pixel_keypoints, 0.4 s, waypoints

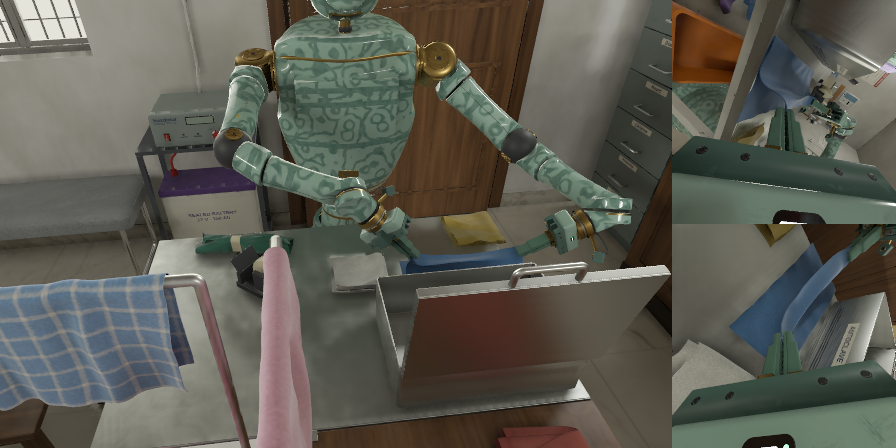R 180 70 1083, 71 62 35, 64 -34 -69, 2. L 437 63 1082, -86 45 23, -46 -49 -74, 2. Base. Camera 769, -3 -81 -59

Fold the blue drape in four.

R540499530567547534576540534 L727508527676534534678544534 B500500500
